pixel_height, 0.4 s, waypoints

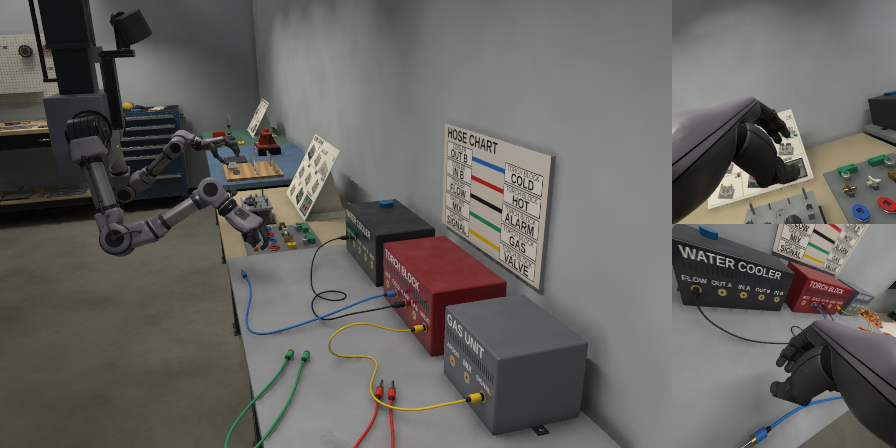R -262 607 1623, 16 97 20, 89 -6 -45, 22, tips 15 28 125, 22 65 126, 5 65 125, -11 40 66, -27 38 59. L -452 466 2280, 65 73 -20, -76 58 -30, 41, tips 15 -19 124, 23 -75 125, 5 -74 125, -13 -75 122, -34 -75 109. Base. Camera 726, -1 32 95, 100 3 0

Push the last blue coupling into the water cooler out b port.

R255244116497463502500t500500500i500500500m500500501r500500500l500500499 L231157259500500500501t501500500i500501500m500500500r500500500l500500500 B500500500
